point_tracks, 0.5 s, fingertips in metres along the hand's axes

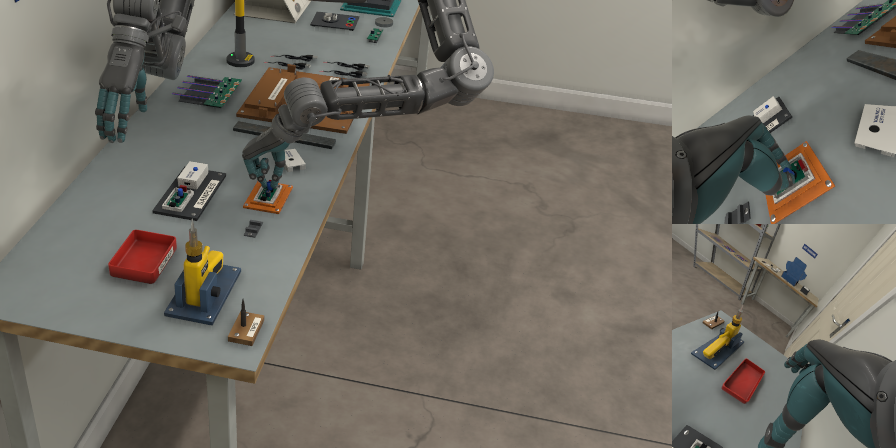R -379 -191 1690, -4 82 57, -22 55 -80, 96, tips 15 -12 123, 21 106 124, 4 106 125, -13 107 122. L -142 -88 1914, 7 83 55, 97 7 -24, 0, tips 15 -35 124, 16 -55 126, 7 -45 64, -10 -42 58. Base. Camera 1869, 4 -82 -57
0: (123.9, 59.9, 1.621)
1: (141.8, 105.5, 1.737)
2: (116.9, 134.7, 1.643)
3 thumb: (0.015, -0.012, 0.123)
4 index: (0.021, 0.106, 0.124)
5 middle: (0.004, 0.106, 0.125)
6 ring: (-0.013, 0.107, 0.122)
10: (260.2, 129.8, 1.849)
11: (271.6, 181.2, 1.912)
12: (262.4, 180.7, 1.917)
13 thumb: (0.015, -0.035, 0.124)
14 index: (0.016, -0.055, 0.126)
15 middle: (0.007, -0.045, 0.064)
16 ring: (-0.010, -0.042, 0.058)
base: (0.000, 0.000, 0.000)

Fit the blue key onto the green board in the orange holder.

0: (123.8, 59.9, 1.621)
1: (141.8, 105.5, 1.737)
2: (116.8, 134.6, 1.643)
10: (271.9, 132.7, 1.847)
11: (272.9, 183.4, 1.914)
12: (263.7, 181.4, 1.917)
13 thumb: (0.016, -0.043, 0.122)
14 index: (0.017, -0.047, 0.123)
15 middle: (0.007, -0.044, 0.065)
